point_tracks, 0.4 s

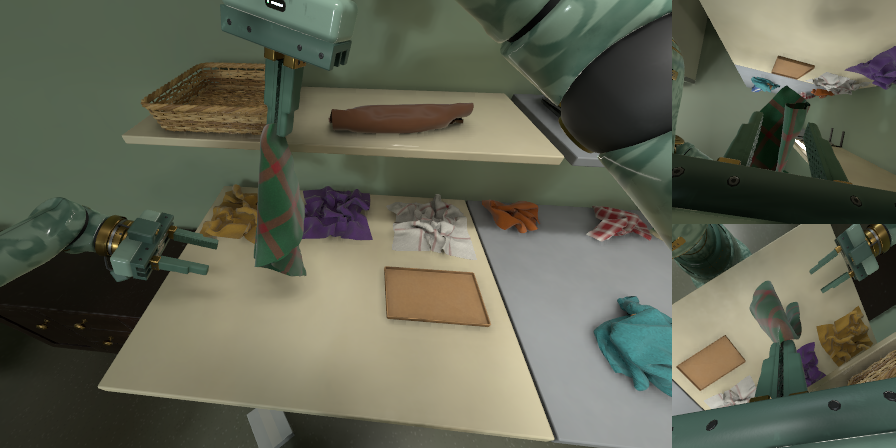R -64 -117 301, -23 70 67, -90 -41 13, 2. L -236 58 477, 92 26 29, -1 -73 69, 46. Base. Head 6 46. Camera 1406, 0 -70 -72
0: (291.0, -17.1, 0.221)
1: (287.8, 124.5, 0.300)
2: (270.7, 117.4, 0.303)
10: (129.3, 238.7, 0.443)
11: (210.9, 240.6, 0.500)
12: (198.8, 270.3, 0.454)
base: (0.000, 0.000, 0.000)
head: (0.098, 0.800)

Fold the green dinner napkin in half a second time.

0: (285.0, -29.0, 0.215)
1: (289.4, 119.7, 0.294)
2: (267.7, 113.8, 0.295)
10: (133.7, 237.4, 0.451)
11: (213.0, 244.4, 0.505)
12: (198.0, 273.9, 0.459)
